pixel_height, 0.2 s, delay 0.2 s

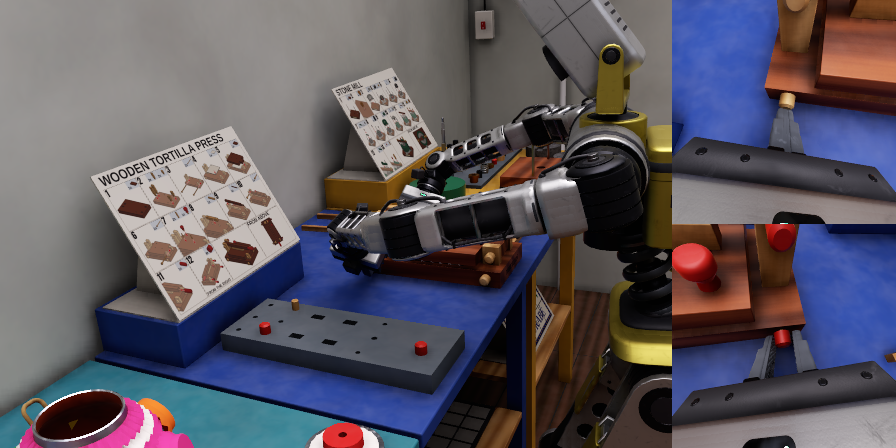R 125 618 1660, -49 69 -53, -85 -26 46, 24. L 17 616 1455, 18 73 66, 86 21 -46, 0. Base. Camera 643, -3 33 95, 100 9 0

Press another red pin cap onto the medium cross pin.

R414212079495506491500 L361257070500499499500 B500500500
